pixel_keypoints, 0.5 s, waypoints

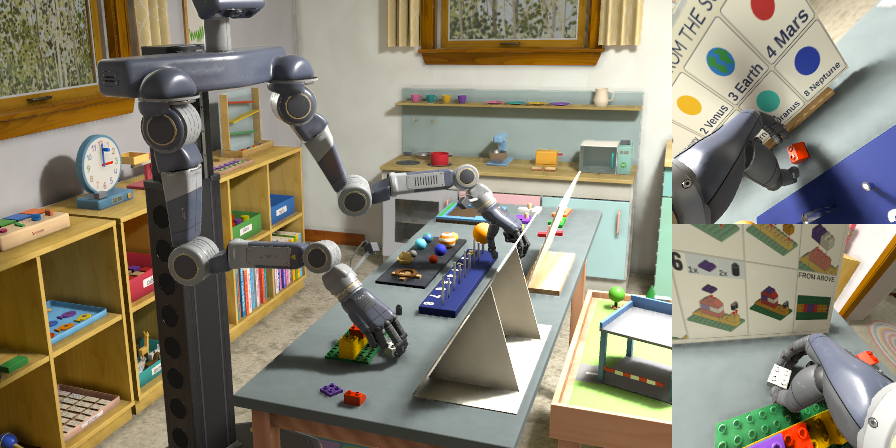R 118 253 1639, 35 83 43, 54 19 -82, 33, tips 15 23 124, 24 69 125, 6 71 125, -10 40 66, -21 39 60. L 456 84 2100, 8 94 33, -89 -8 45, 46, tips 15 -16 124, 23 -77 126, 6 -77 125, -10 -40 66, -21 -40 59. Base. Camera 1444, -3 -96 -27

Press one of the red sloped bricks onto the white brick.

R536612500550677495560684506t504535487i498482494m499482494r500500497l500500498 L667482500t500500500i500500500m500500500r500500500l500500500 B500500500
